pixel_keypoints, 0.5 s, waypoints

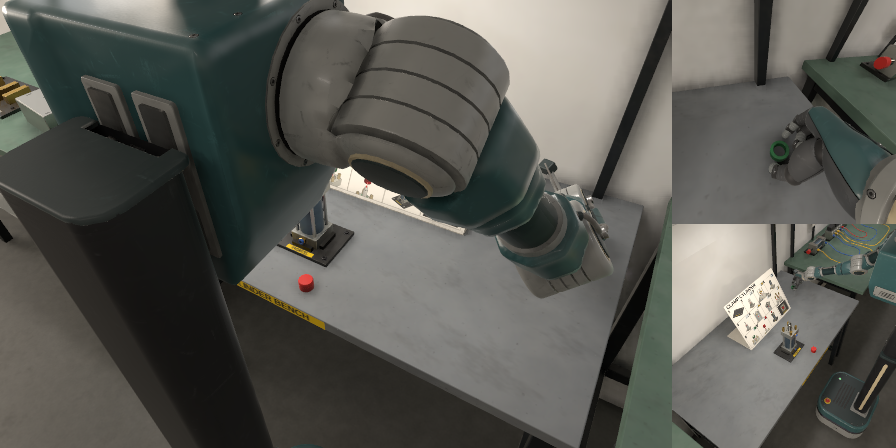R 505 21 1055, -3 41 91, 98 -17 11, 29, tips 15 17 125, 15 77 125, 7 44 74, -9 40 66, -21 39 60. Base. Camera 771, -6 -74 -67

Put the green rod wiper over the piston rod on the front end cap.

R755477500719514501734511499t500510500i500492500m500500499l500500500 B500501500
